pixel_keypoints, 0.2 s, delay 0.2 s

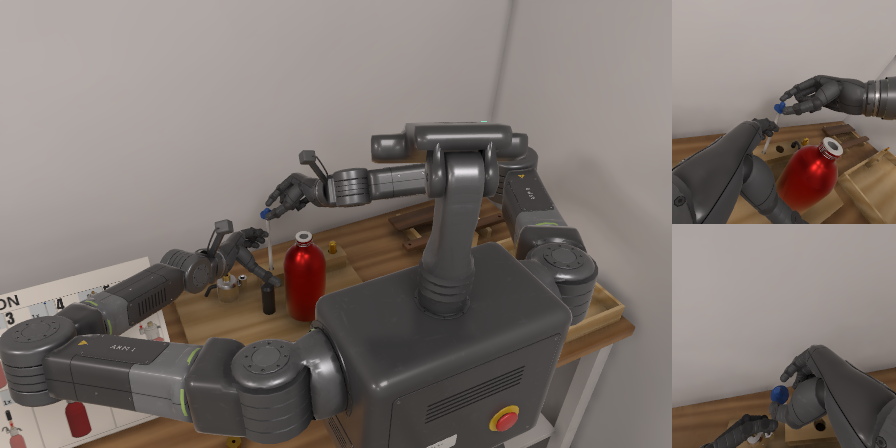R -139 -35 1316, -77 54 32, -10 -60 79, 20, tips 15 22 125, 15 69 126, 7 43 74, -10 40 66, -21 39 60. L -131 71 1262, 79 31 52, 27 59 -76, 96, tips 15 26 115, 21 -120 115, 4 -120 117, -13 -121 113, -28 -117 92. Base. Camera 1002, 1 -79 -61

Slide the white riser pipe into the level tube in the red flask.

R475429500433482502432469499t500504500i500498500m500500500r500500500l500500500 L384524500t500500499i500500500m500500501r500500500l500500500 B500500500
